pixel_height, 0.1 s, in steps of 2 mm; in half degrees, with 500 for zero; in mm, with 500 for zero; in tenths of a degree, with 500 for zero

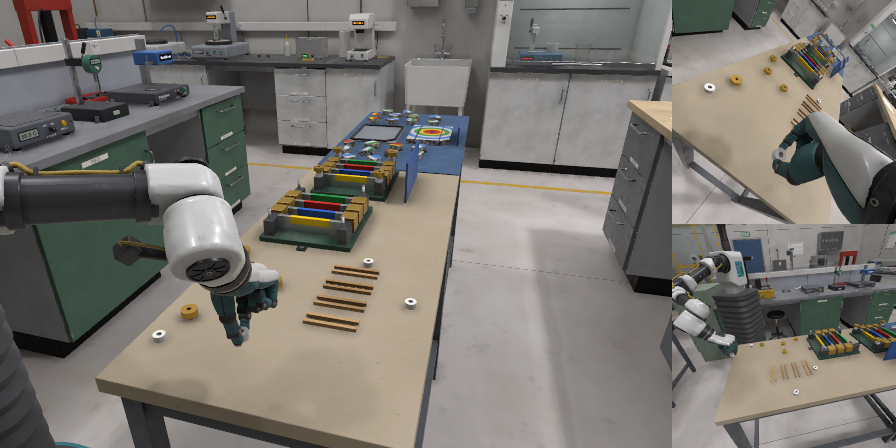R -140 419 538, 0 100 0, 14 0 99, 6, tips 15 32 124, 15 62 126, 7 44 63, -10 42 57, -22 41 51. Base. Camera 1381, -1 43 90, 100 1 0

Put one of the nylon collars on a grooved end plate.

R239322486500500500494t501514495i502485496m500501499r500502499l500501500 B500500500
